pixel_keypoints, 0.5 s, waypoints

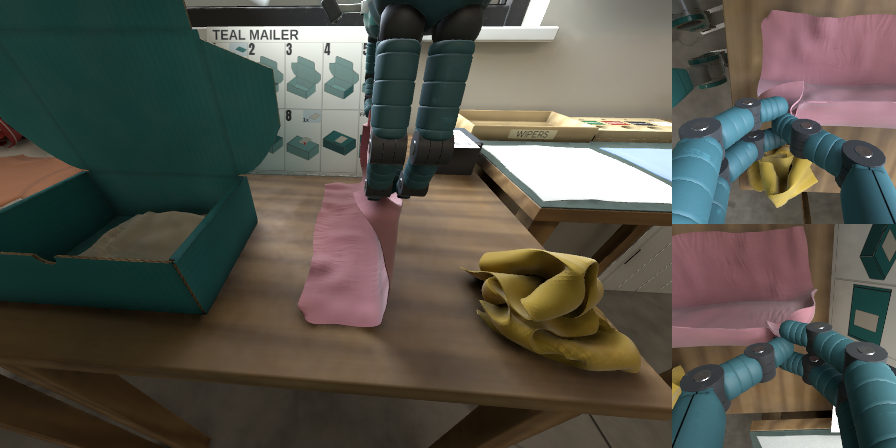R 64 -184 369, 0 79 61, 8 -61 79, 0, tips 0 -2 142, 12 5 145, -12 1 144. L 41 -34 177, -1 79 61, 8 -61 79, 0, tips 0 0 141, 12 -5 145, -12 -3 144. Base. Head -12 38. Camera 240, 0 -79 -61

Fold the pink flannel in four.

R574221559t500513493i500486493m500491495 L652208655591478591595498599t500489494i500514493m500510495 B500500500 E500500
